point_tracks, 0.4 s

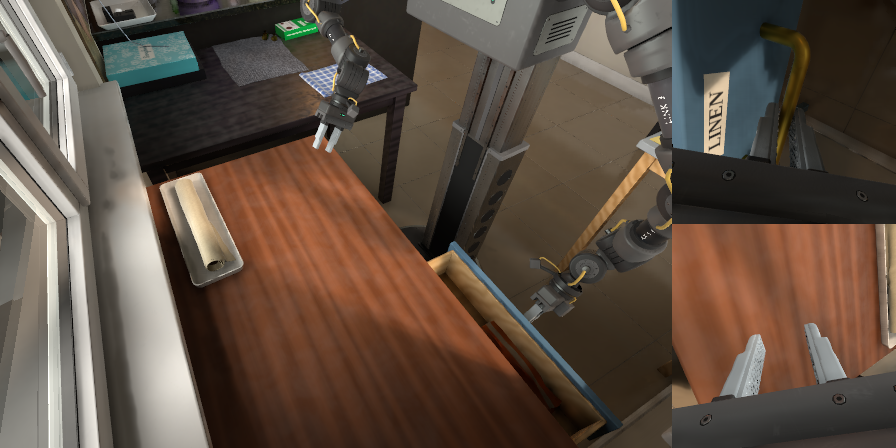R -38 -233 1120, -41 85 33, -72 -8 -69, 40. L 489 252 969, -47 74 48, 75 6 66, 12. Camera 1606, -1 -65 -76
0: (338.7, 106.8, 1.080)
1: (329.6, 147.3, 1.140)
2: (314.6, 142.8, 1.099)
10: (559.1, 289.8, 0.912)
11: (526.5, 319.4, 0.980)
12: (521.3, 320.8, 0.959)

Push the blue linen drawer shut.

0: (338.7, 106.9, 1.079)
1: (329.6, 147.4, 1.140)
2: (314.5, 142.9, 1.099)
10: (550.1, 294.7, 0.906)
11: (517.3, 324.2, 0.973)
12: (512.6, 325.4, 0.954)
